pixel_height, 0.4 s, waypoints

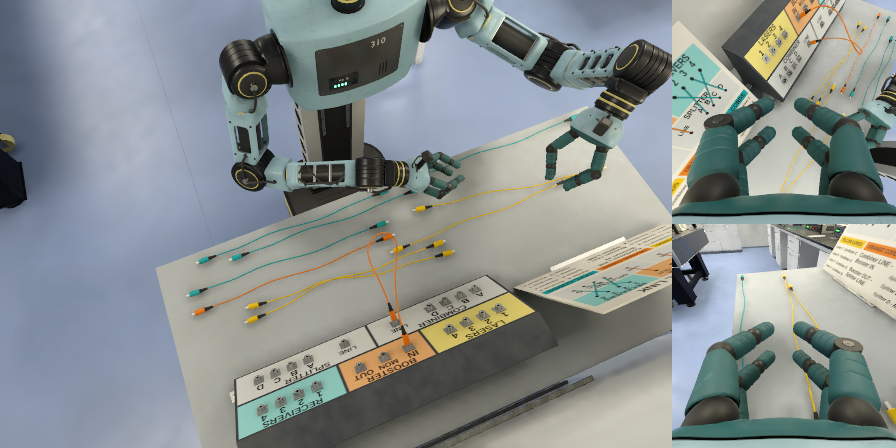R 256 995 548, 94 32 13, 14 -1 -99, 19, tips 19 -18 131, 19 18 131, -19 18 131, -19 -18 131. L 402 777 422, -43 71 -56, -79 0 61, 20, tips 19 18 131, 19 -18 131, -19 -17 131, -19 17 131. Base. Camera 1075, -3 92 39, 100 3 0

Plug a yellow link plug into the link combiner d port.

R453174081500500500500t500500500m500500500r500500500 L561176298500500500499t500500500i500500500m500500499r500500500 B500481500
